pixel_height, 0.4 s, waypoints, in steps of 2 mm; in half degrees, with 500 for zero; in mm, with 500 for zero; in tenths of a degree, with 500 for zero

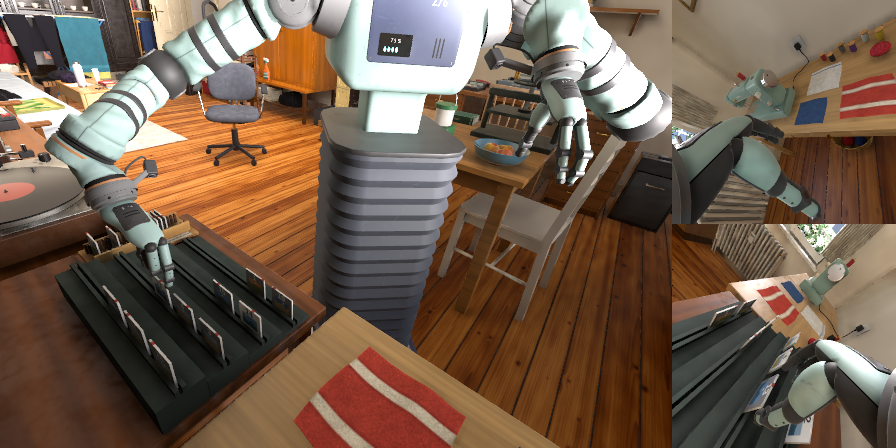R -253 355 402, 0 100 0, 77 0 -64, 40, tips 13 3 105, 13 74 105, 5 36 63. L 312 157 462, 0 100 0, -13 0 99, 81, tips 13 10 103, 18 -89 104, 3 -90 105. Base. Camera 1217, 4 52 85, 100 -7 0

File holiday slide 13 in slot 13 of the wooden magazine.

R158280422500500500490t500505500i500493500m500500500 L540162530500500500500 B500500500
